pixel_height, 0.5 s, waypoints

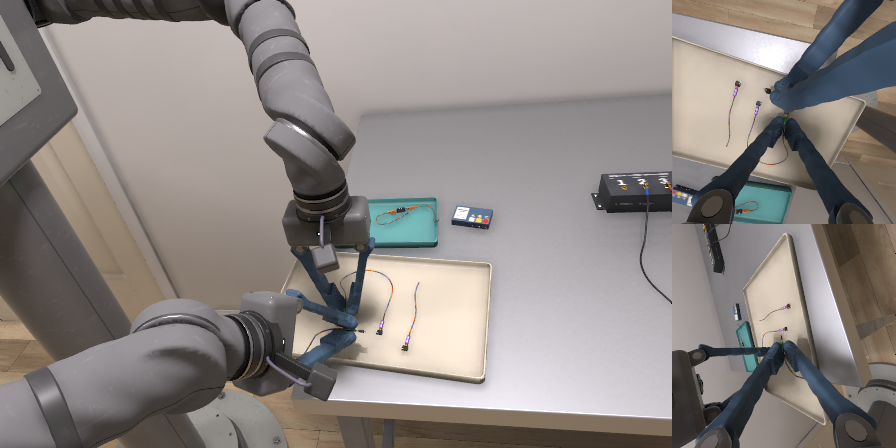R -70 501 422, 50 64 59, -23 75 -62, 1. L -68 513 477, 1 100 -5, -99 2 13, 3. Camera 548, -10 61 78, 99 15 0

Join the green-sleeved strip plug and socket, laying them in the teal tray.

R332298083516457509499 L356270063467525498497
